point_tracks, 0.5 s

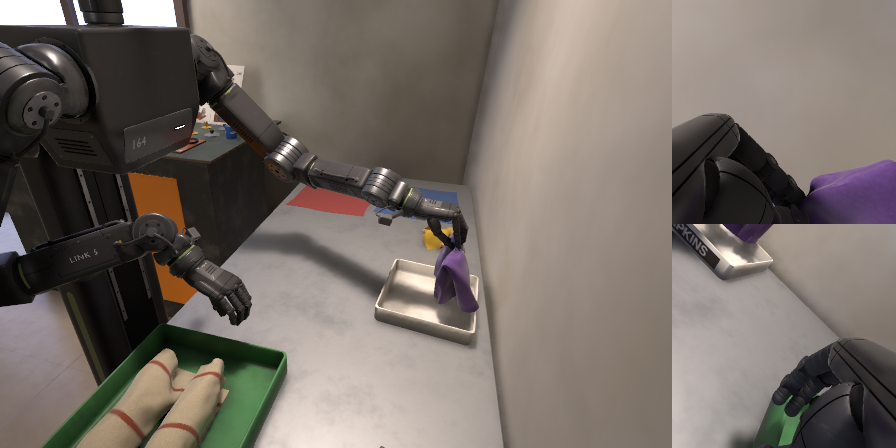R -197 167 713, 11 89 44, 96 2 -28, 30, tips 12 18 104, 18 61 105, 4 61 105, -11 61 102, -23 63 91. L 257 42 790, 50 83 23, -79 33 52, 0, tips 11 -27 105, 17 -39 105, 5 -40 106, -11 -39 103, -23 -40 92. Base. Camera 1383, 3 -88 -48
0: (215.5, 257.3, 0.661)
1: (219.9, 310.0, 0.720)
2: (243.3, 312.1, 0.706)
3: (0.012, 0.018, 0.104)
4: (0.018, 0.061, 0.105)
5: (0.004, 0.061, 0.105)
6: (-0.011, 0.061, 0.102)
7: (-0.023, 0.063, 0.091)
10: (431.6, 194.3, 0.763)
11: (452.4, 244.2, 0.795)
12: (461.5, 241.3, 0.784)
13: (0.011, -0.027, 0.105)
14: (0.017, -0.039, 0.105)
15: (0.005, -0.040, 0.106)
16: (-0.011, -0.039, 0.103)
17: (-0.023, -0.040, 0.092)
base: (0.000, 0.000, 0.000)

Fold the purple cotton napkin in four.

0: (215.6, 257.4, 0.661)
1: (219.9, 310.0, 0.720)
2: (243.4, 312.2, 0.706)
5: (0.003, 0.062, 0.104)
10: (428.6, 208.7, 0.779)
11: (449.1, 257.1, 0.811)
12: (458.0, 254.4, 0.801)
13: (0.016, -0.055, 0.093)
14: (0.016, -0.026, 0.099)
15: (0.004, -0.032, 0.101)
16: (-0.011, -0.038, 0.102)
17: (-0.023, -0.041, 0.092)
